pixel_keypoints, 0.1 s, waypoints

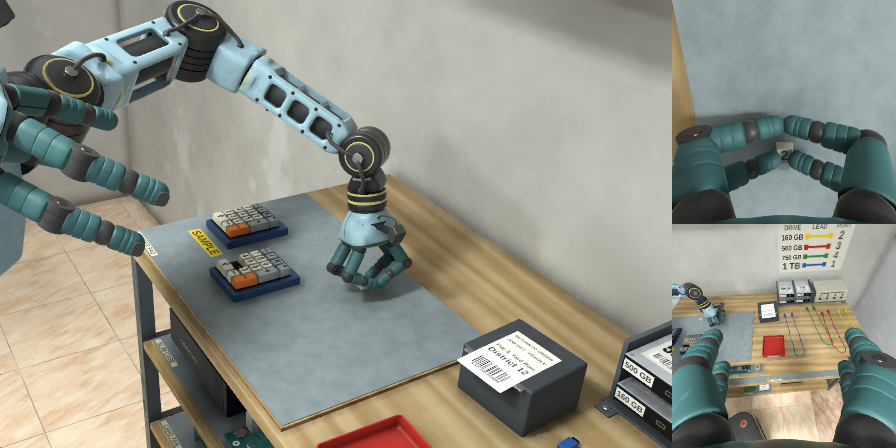R -156 -34 555, 76 26 60, 46 45 -77, 112, tips 19 -66 131, 19 66 131, -19 66 131, -19 -66 131. L 55 103 1250, 6 95 30, -87 19 -45, 0, tips 19 6 108, 19 -7 108, -19 -10 109, -19 11 109. Base. Camera 705, 5 -88 -48

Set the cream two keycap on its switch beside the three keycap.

R116338499 L528480497524593496538586499t500499500i500501499m500503498r500497498 B500500500
